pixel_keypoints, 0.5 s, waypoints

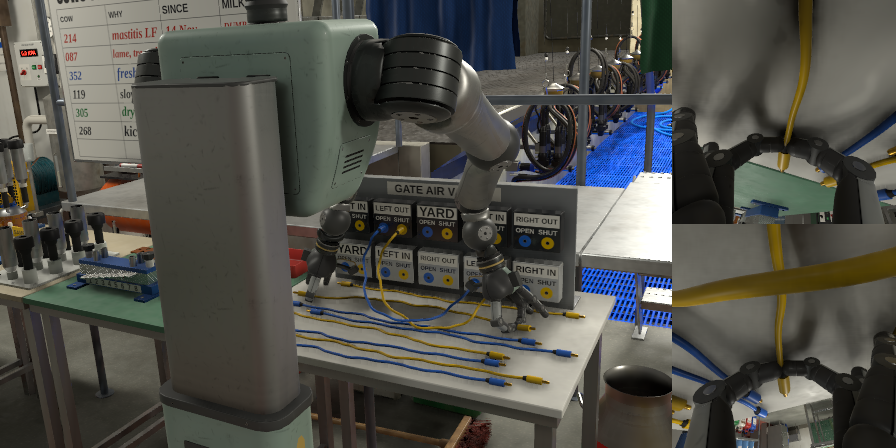R 405 237 1554, 37 93 6, 70 -32 64, 0, tips 0 -11 127, 23 98 133, 0 6 130, -23 86 141. L -67 194 1818, -28 87 40, -17 37 -91, 1, tips 0 12 126, 23 -97 134, 0 -7 129, -23 -85 143. Base. Camera 668, -6 -96 -27

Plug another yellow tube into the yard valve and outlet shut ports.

R653565471671643474675637475t500520487i500488508m500470474r500493504 L475529473463590479465587475t500481488i500512508m500530476r500506502 B500500500
